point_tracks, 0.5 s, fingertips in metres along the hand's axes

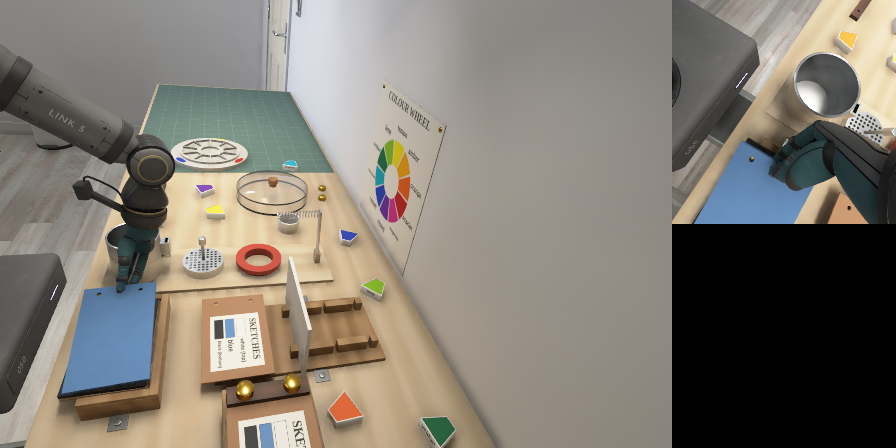R -346 102 641, -20 95 -23, -19 19 96, 1, tips 14 33 103, 18 47 106, 5 46 106. Base. Camera 1350, 13 -83 -54
0: (144.9, 215.7, 0.668)
1: (120.2, 285.4, 0.631)
2: (124.4, 285.9, 0.651)
3 thumb: (0.014, 0.033, 0.103)
4 index: (0.018, 0.047, 0.106)
5 middle: (0.005, 0.046, 0.106)
base: (0.000, 0.000, 0.000)

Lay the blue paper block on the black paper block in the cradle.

0: (145.4, 217.6, 0.669)
1: (121.0, 287.4, 0.633)
2: (125.0, 287.7, 0.653)
3 thumb: (0.013, 0.056, 0.093)
4 index: (0.016, 0.024, 0.094)
5 middle: (0.004, 0.035, 0.100)
